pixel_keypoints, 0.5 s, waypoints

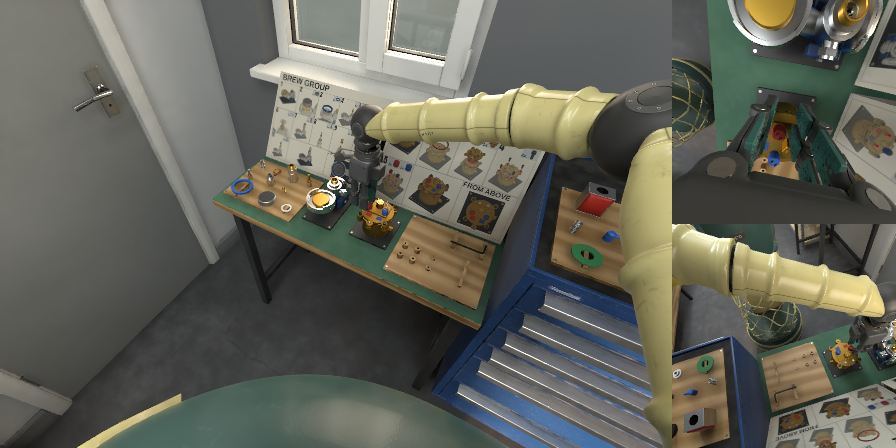R 77 -73 904, 0 67 74, 60 -59 54, 27. Camera 1473, 0 -67 -74

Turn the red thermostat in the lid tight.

R528415484527474486524460486
